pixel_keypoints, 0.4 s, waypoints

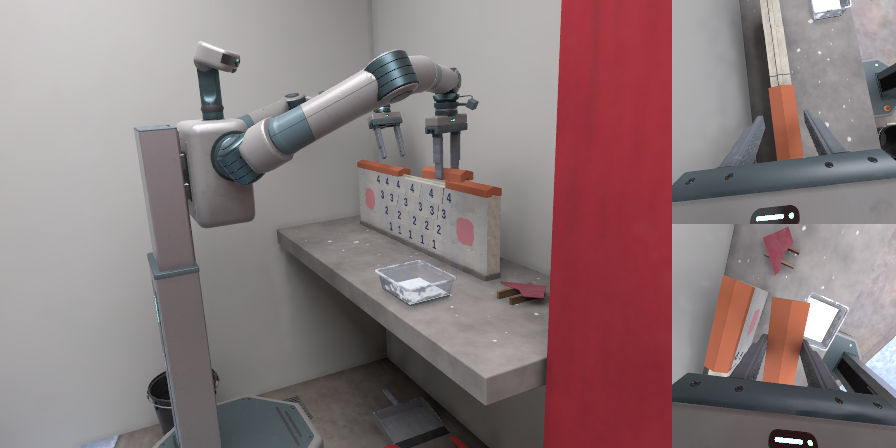R 325 -150 1519, 7 97 25, -80 20 -57, 56. L 224 -273 2027, 22 97 -14, -91 16 -37, 70. Base. Camera 592, -6 -97 -25

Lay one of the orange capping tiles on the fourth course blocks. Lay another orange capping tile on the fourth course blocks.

R609359500617419498601424502 L549351500546395500566392500 B500500501
